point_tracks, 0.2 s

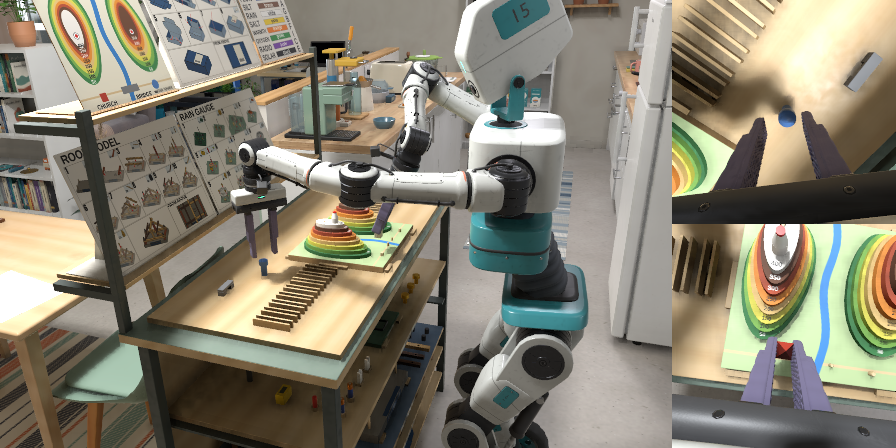R 114 8 1588, -31 82 48, 36 -37 86, 18. L -184 67 1527, 4 93 37, -92 18 -36, 44. Base. Camera 1574, -4 -93 -38
0: (394.3, 187.7, 1.530)
1: (375.8, 228.5, 1.572)
2: (380.0, 223.3, 1.604)
10: (258.7, 205.2, 1.482)
11: (250.9, 251.7, 1.515)
12: (274.8, 246.7, 1.538)
base: (0.000, 0.000, 0.000)

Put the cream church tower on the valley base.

0: (397.2, 197.1, 1.517)
1: (379.5, 236.9, 1.566)
2: (381.7, 234.0, 1.583)
10: (258.8, 205.2, 1.482)
11: (250.9, 251.8, 1.515)
12: (274.8, 246.8, 1.538)
